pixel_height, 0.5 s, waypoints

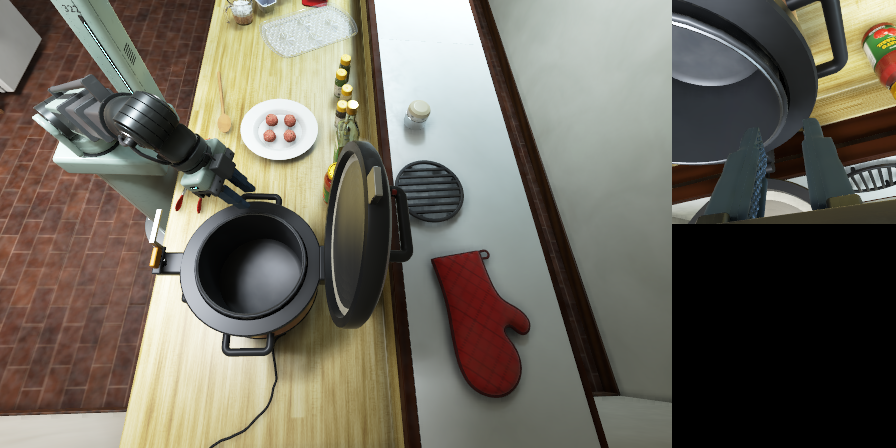R -146 569 300, 49 87 -9, 18 0 98, 29. Camera 680, 7 92 39, 100 -8 0

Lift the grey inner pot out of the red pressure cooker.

R266213043500500500500
